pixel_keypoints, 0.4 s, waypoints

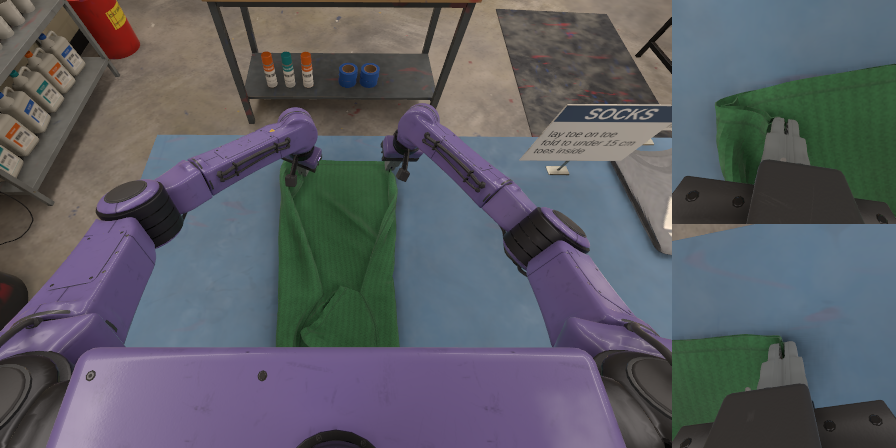R 156 -171 845, -12 22 97, 99 -1 13, 4. L -91 -154 835, -4 23 97, 92 39 -6, 2. Base. Head 0 63. Camera 1536, 0 -45 -89

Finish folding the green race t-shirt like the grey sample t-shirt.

R568373480550405483558405483 L464381485473415487463410488 B500500500
